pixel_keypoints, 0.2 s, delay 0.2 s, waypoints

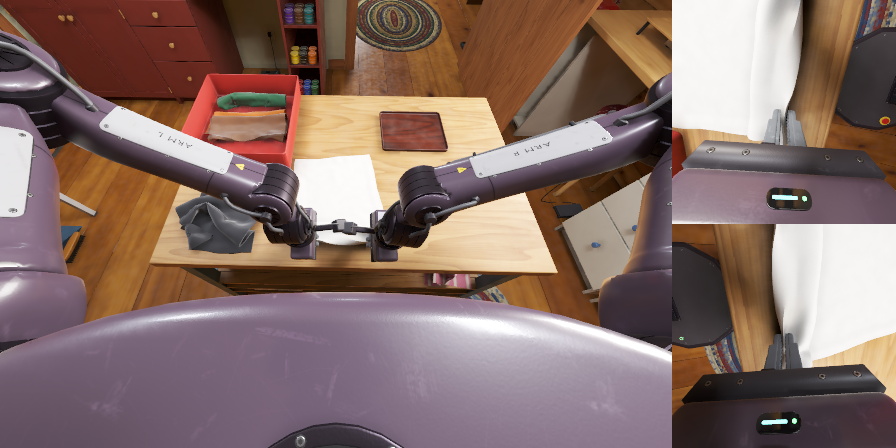R 91 46 627, -14 20 97, 0 -98 20, 4. L -57 42 629, 14 20 97, 0 98 -20, 9. Base. Head 0 63. Camera 603, 0 -46 -89

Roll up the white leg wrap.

R552518455536543455535533456 L463514457476541456476529459 B500500500 E500500
